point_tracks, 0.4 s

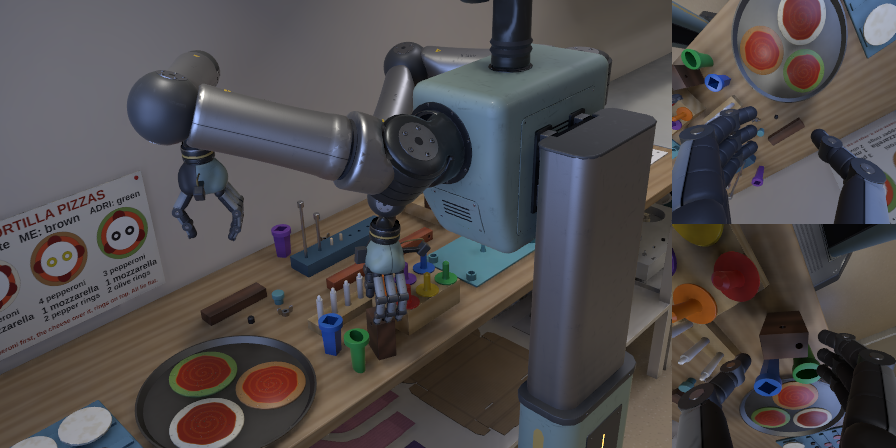R 87 159 1457, -4 90 43, 33 42 -85, 77, tips 0 -48 145, 23 46 146, 0 46 147, -23 47 147. L -237 9 1386, 9 88 47, -100 9 2, 62, tips 0 41 144, 23 -39 146, 0 -39 147, -23 -39 147. Base. Camera 949, -8 -88 -47
0: (382.3, 249.2, 1.405)
1: (369.3, 289.7, 1.498)
2: (387.5, 314.3, 1.416)
3: (0.000, -0.048, 0.145)
4: (0.023, 0.046, 0.146)
5: (0.000, 0.046, 0.147)
6: (-0.023, 0.047, 0.147)
10: (200.8, 171.0, 1.329)
11: (190.5, 229.5, 1.386)
12: (232.8, 225.9, 1.385)
13: (0.000, 0.041, 0.144)
14: (0.023, -0.039, 0.146)
15: (0.000, -0.039, 0.147)
16: (-0.023, -0.039, 0.147)
base: (0.000, 0.000, 0.000)

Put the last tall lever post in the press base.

0: (383.0, 248.9, 1.407)
1: (369.9, 289.2, 1.501)
2: (388.2, 313.9, 1.418)
4: (0.023, 0.047, 0.146)
5: (0.000, 0.047, 0.147)
10: (200.9, 170.9, 1.329)
11: (190.3, 229.4, 1.387)
12: (233.2, 225.8, 1.385)
